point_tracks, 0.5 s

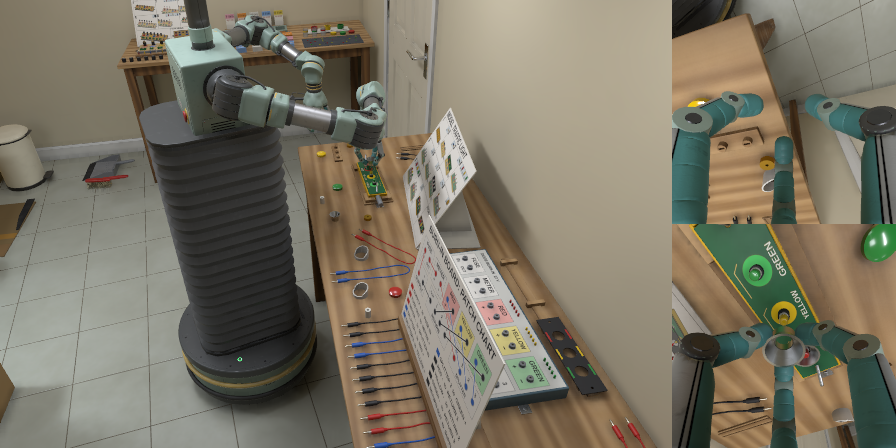R 122 -222 1879, 4 81 59, -62 -44 65, 23, tips 0 -20 146, 17 10 146, -17 10 146. L -77 -391 2160, 4 81 58, -38 -53 76, 41, tips 0 29 146, 25 -14 146, -25 -14 146. Base. Camera 1016, -4 -81 -58
0: (370.1, 127.7, 1.808)
1: (374.4, 161.4, 1.865)
2: (366.1, 156.9, 1.893)
3: (0.000, -0.020, 0.146)
4: (0.017, 0.010, 0.146)
5: (-0.017, 0.010, 0.146)
10: (313.9, 96.6, 2.090)
11: (313.1, 122.1, 2.183)
12: (318.6, 128.1, 2.137)
13: (0.000, 0.029, 0.146)
14: (0.025, -0.014, 0.146)
15: (-0.025, -0.014, 0.146)
base: (0.000, 0.000, 0.000)

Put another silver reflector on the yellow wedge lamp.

0: (369.9, 131.6, 1.815)
1: (372.9, 164.4, 1.876)
2: (367.4, 161.4, 1.894)
3: (0.000, -0.015, 0.144)
4: (0.010, 0.006, 0.144)
5: (-0.010, 0.006, 0.143)
10: (313.9, 96.6, 2.090)
11: (313.1, 122.1, 2.183)
12: (318.5, 128.1, 2.137)
13: (0.000, 0.028, 0.146)
15: (-0.025, -0.015, 0.146)
